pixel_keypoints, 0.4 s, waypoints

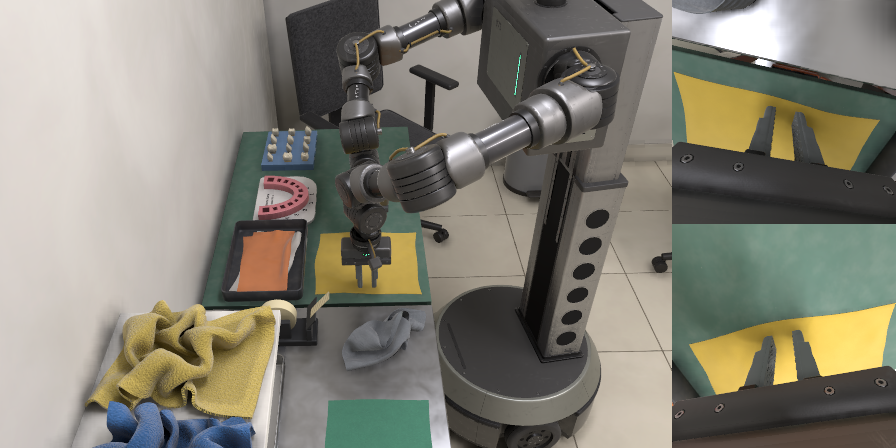R 79 14 1682, 5 77 64, 100 -2 -5, 21. L 73 135 1531, 5 77 63, -100 2 5, 21. Base. Camera 1096, -5 -78 -63

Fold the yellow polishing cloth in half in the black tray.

R528456505521512504537512504 L529533505521589505539589505 B500500500
